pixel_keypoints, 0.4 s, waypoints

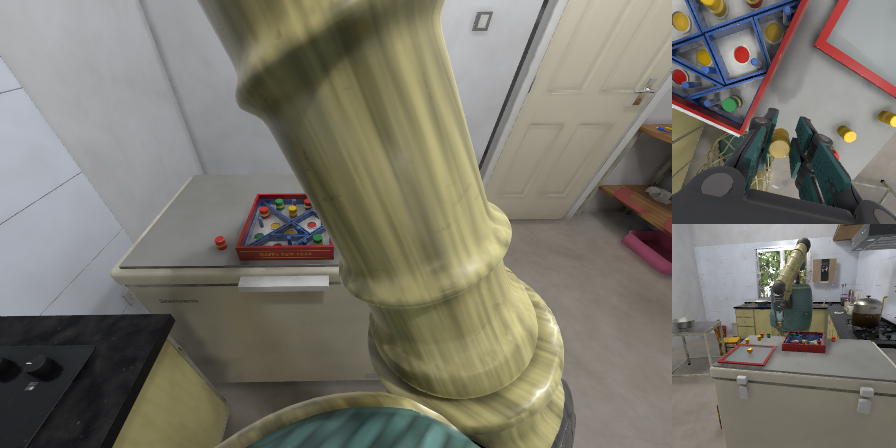R 44 -51 672, 1 77 64, 98 -15 16, 25. Base. Head -43 40. Camera 1386, 0 -77 -64

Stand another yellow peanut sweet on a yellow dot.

R454406548452468540466463544 B500500500
